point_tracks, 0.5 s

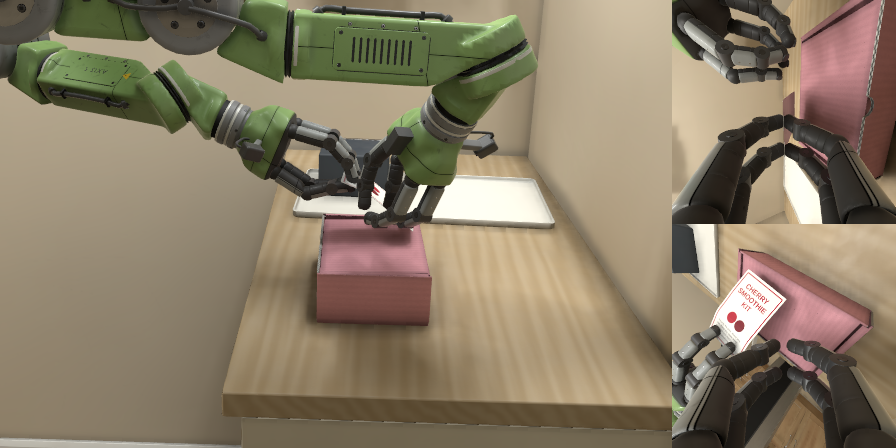R 56 -19 1096, -41 60 68, 30 80 -52, 6, tips 18 -11 146, 18 11 146, -18 11 146, -18 -11 146. L 16 -62 1181, 91 41 4, -40 85 35, 0, tips 19 5 146, 18 -6 147, -18 -4 146, -18 7 146. Base. Camera 481, 3 -94 -34
0: (428.8, 141.4, 1.014)
1: (377.7, 198.7, 1.103)
2: (384.7, 215.7, 1.089)
3: (0.018, -0.011, 0.146)
4: (0.018, 0.011, 0.146)
5: (-0.018, 0.011, 0.146)
6: (-0.018, -0.011, 0.146)
10: (263.4, 137.8, 1.176)
11: (344.1, 182.4, 1.184)
12: (350.3, 169.2, 1.177)
13: (0.019, 0.005, 0.146)
14: (0.018, -0.006, 0.147)
15: (-0.018, -0.004, 0.146)
16: (-0.018, 0.007, 0.146)
base: (0.000, 0.000, 0.000)

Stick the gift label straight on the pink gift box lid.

0: (428.9, 141.6, 1.014)
1: (377.8, 198.9, 1.103)
2: (384.9, 216.0, 1.089)
5: (-0.018, 0.011, 0.147)
10: (263.5, 138.0, 1.176)
11: (344.2, 182.6, 1.184)
12: (350.4, 169.3, 1.177)
13: (0.019, -0.007, 0.140)
14: (0.018, 0.011, 0.138)
15: (-0.018, 0.012, 0.137)
16: (-0.018, -0.008, 0.138)
base: (-0.002, -0.078, 0.091)
